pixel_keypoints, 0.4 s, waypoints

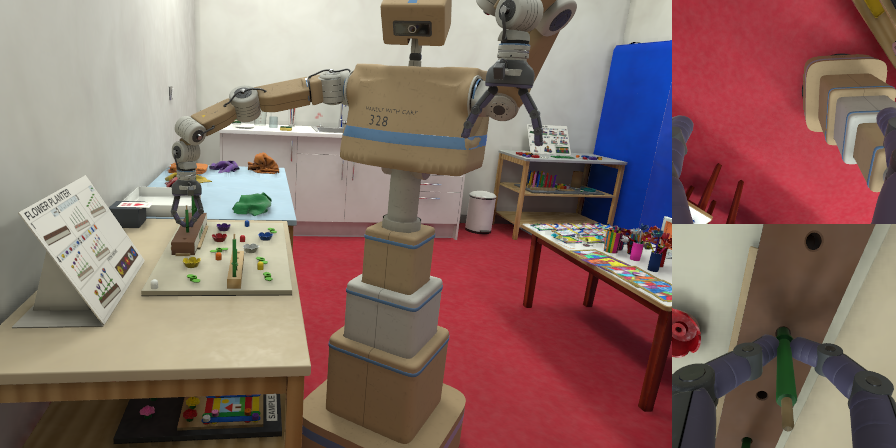R -487 -3 1654, -6 96 27, -92 5 -39, 5, tips 0 -11 145, 0 11 145. L 341 -183 1040, -6 96 27, -85 -19 49, 126, tips 0 75 146, 0 -74 147. Base. Camera 562, 5 -96 -27

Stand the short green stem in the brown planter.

R351444500355497499350497501t500500500i500500500 L670276500628361500699372500 B500500500
